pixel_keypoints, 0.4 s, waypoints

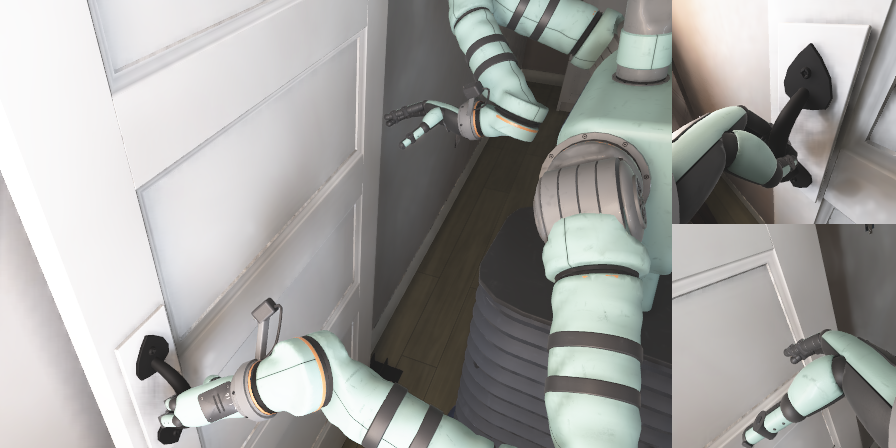R 105 -162 963, -90 42 13, -15 -58 80, 81, tips 13 -10 103, 18 89 104, 3 90 105. L -185 216 691, -43 22 88, 81 -35 48, 0, tips 13 -37 101, 17 -43 102, 5 -51 104. Camera 1515, 0 -81 -59

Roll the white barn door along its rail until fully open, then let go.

R623314499567380499553341499 L377766502363748502348760502t504475485i499517491m500512495
